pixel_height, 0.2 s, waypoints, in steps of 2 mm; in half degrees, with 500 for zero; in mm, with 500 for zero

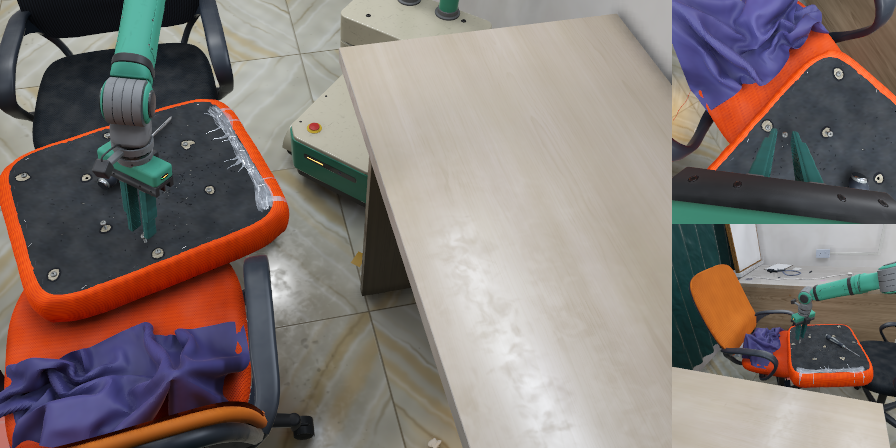R -359 998 760, -10 98 -18, -87 0 50, 26. Camera 1684, 1 79 61, 100 -1 0

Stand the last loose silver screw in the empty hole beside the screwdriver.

R141226343500500500500
